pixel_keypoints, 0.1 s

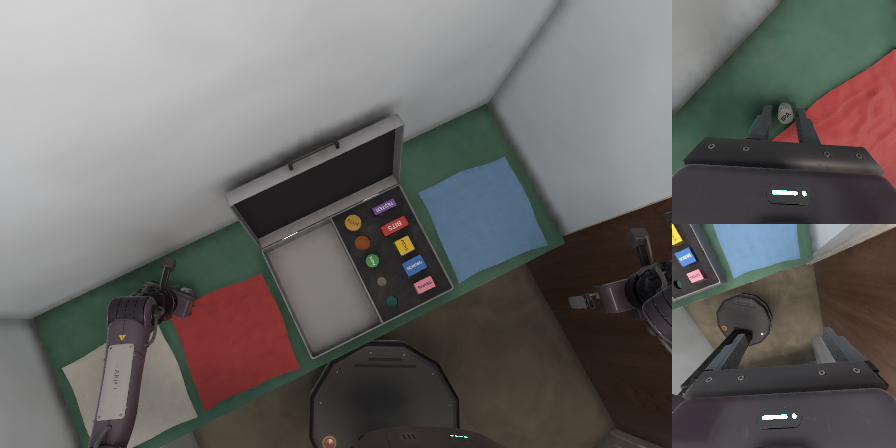R 502 131 969, 0 18 98, 97 -24 4, 110. L -370 167 1266, 7 -2 100, 94 33 -6, 34. Base. Camera 2110, 0 -18 -98

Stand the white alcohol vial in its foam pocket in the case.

R804598500 L330613500357606500340596500 B500500500
